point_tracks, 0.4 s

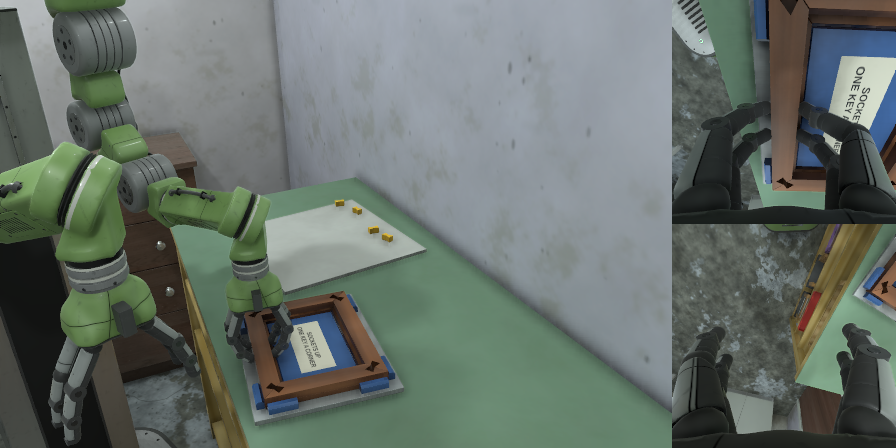R -241 194 680, 5 91 42, 73 -32 61, 126, tips 18 -74 147, 18 74 147, -18 74 147, -18 -74 147. L -132 216 1025, 5 91 41, 96 -16 22, 27, tips 18 22 145, 18 -21 146, -18 -22 146, -18 22 146. Base. Camera 653, -5 -91 -42
0: (105.8, 302.0, 0.630)
1: (65.0, 422.7, 0.636)
2: (183.5, 360.2, 0.725)
3: (0.018, -0.074, 0.147)
4: (0.018, 0.074, 0.147)
5: (-0.018, 0.074, 0.147)
6: (-0.018, -0.074, 0.147)
10: (252.4, 286.9, 0.976)
11: (273.3, 343.1, 1.031)
12: (246.6, 348.6, 1.020)
13: (0.018, 0.022, 0.145)
14: (0.018, -0.021, 0.146)
15: (-0.018, -0.022, 0.146)
16: (-0.018, 0.022, 0.146)
base: (0.000, 0.000, 0.000)

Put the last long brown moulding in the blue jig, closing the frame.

0: (106.0, 302.2, 0.630)
1: (65.3, 423.0, 0.636)
2: (183.7, 360.5, 0.724)
10: (252.5, 287.5, 0.977)
11: (275.3, 343.2, 1.033)
12: (244.5, 349.6, 1.020)
13: (0.018, 0.025, 0.145)
14: (0.018, -0.024, 0.145)
15: (-0.018, -0.025, 0.145)
16: (-0.018, 0.025, 0.146)
